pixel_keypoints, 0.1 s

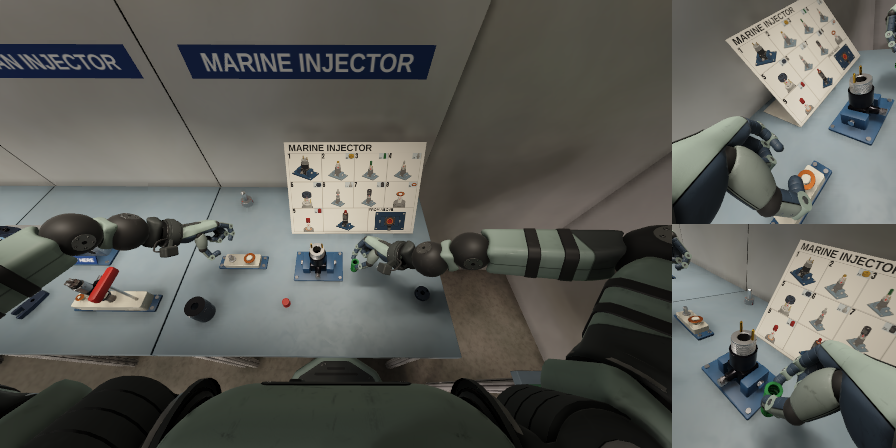R 53 97 607, -56 60 57, -26 -78 56, 7, tips 13 25 104, 13 52 105, 6 37 55, -8 34 50. L -284 61 597, 39 67 63, -40 74 -54, 21, tips 14 -16 91, 14 -63 92, 6 -37 62, -8 -34 55. Base. Head 0 54. Camera 677, 0 -58 -81

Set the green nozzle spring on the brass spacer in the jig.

R542505456511545475510536468t501512497i502489496m500500499r500500499 L354486501384544497396522504t500500500i500500500m500500500r500500500 B500500500
